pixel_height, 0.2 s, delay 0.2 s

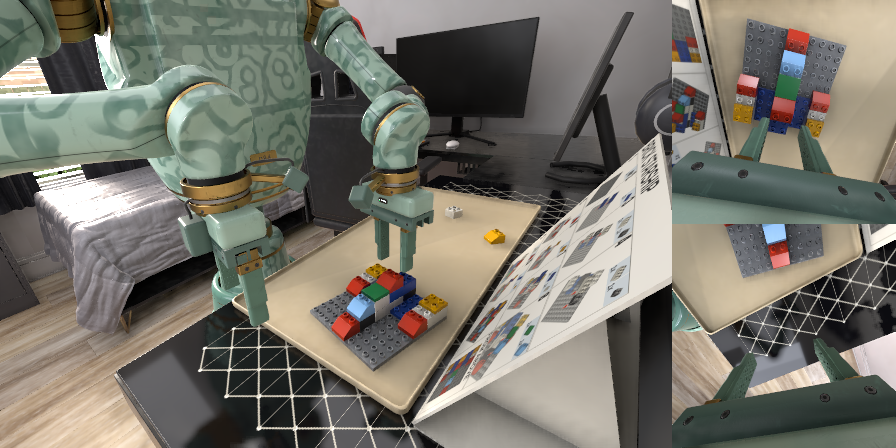R -132 236 325, -1 100 1, 60 1 -80, 80. L 76 278 460, 0 100 0, -59 0 80, 41. Base. Camera 372, -3 42 91, 100 7 0

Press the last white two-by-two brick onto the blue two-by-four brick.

R242294136 L411231103500505500506 B500500500
